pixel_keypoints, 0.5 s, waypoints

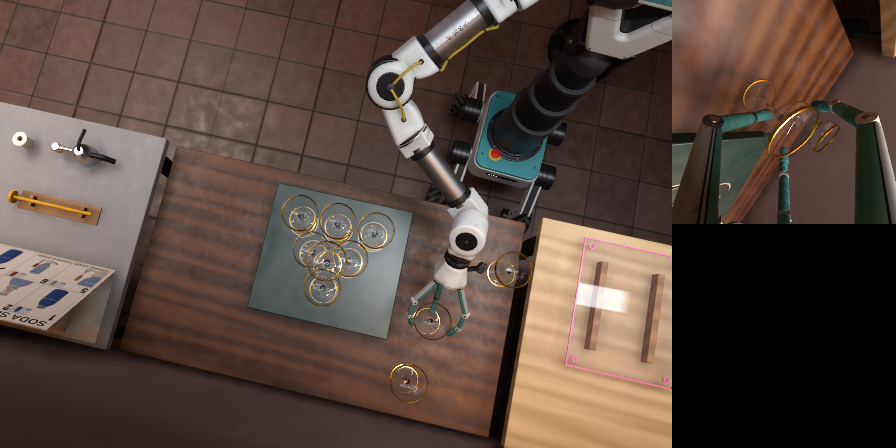R 241 238 1401, -17 76 63, -20 60 -77, 76, tips 0 -27 200, 46 26 200, -46 26 200. Base. Camera 1517, -1 -17 -99

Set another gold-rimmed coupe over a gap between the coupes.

R608591500595623495593657505t500501500i489496498m509496498
